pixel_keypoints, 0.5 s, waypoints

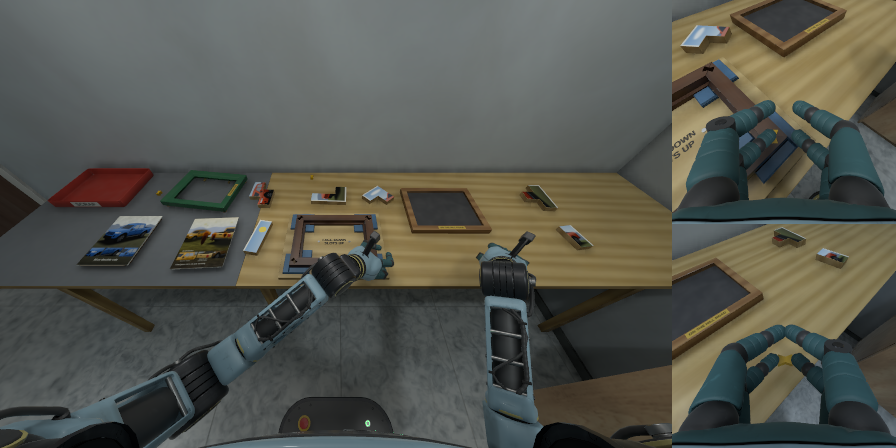R 437 89 591, 59 -6 81, 71 52 -47, 0, tips 19 -5 131, 19 8 131, -19 16 131, -19 -13 131. L 122 92 626, 58 -4 81, 71 53 -47, 17, tips 19 16 131, 19 -17 131, -19 -17 131, -19 17 131. Base. Head 0 48. Camera 592, 0 -67 -74

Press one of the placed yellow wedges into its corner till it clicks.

R664564500t500501499i500497498m500494498r500506497 L521566514549561508536546514t500501500i500500500m500500500r500500500 B500500500 E501500
